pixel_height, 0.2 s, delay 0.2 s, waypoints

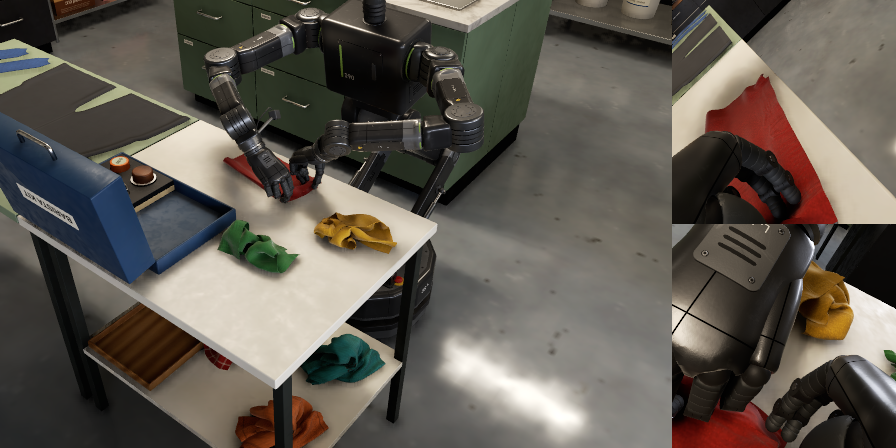R -111 1028 1449, 13 98 12, 69 0 -72, 12, tips 15 33 125, 24 60 126, 6 60 125, -10 41 66, -22 39 60. L -41 1028 1515, -4 100 4, 72 5 -69, 20, tips 15 -26 125, 24 -63 125, 6 -60 125, -10 -40 66, -21 -39 60. Base. Camera 1044, 2 61 79, 100 -3 0

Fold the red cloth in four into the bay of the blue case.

R280194013501501500490t500506500i500494500m500496501r500500499l501500499 L307180013500500500489t500493499i500505500m500505500r500500499l501500498 B500500500
